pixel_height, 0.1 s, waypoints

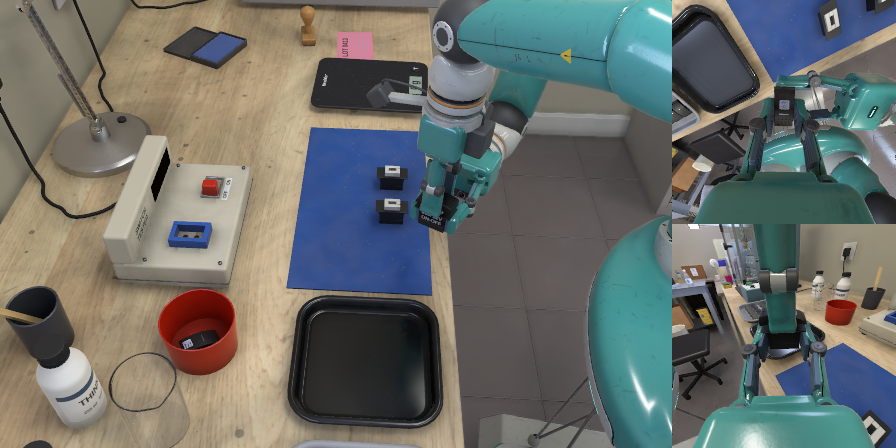R 131 595 601, -53 0 -85, -85 0 53, 38. L 129 562 598, -2 100 -1, 54 2 84, 24. Camera 721, 0 72 70, 100 0 0

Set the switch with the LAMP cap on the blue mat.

R435212126500499501491 L437194162500500501476
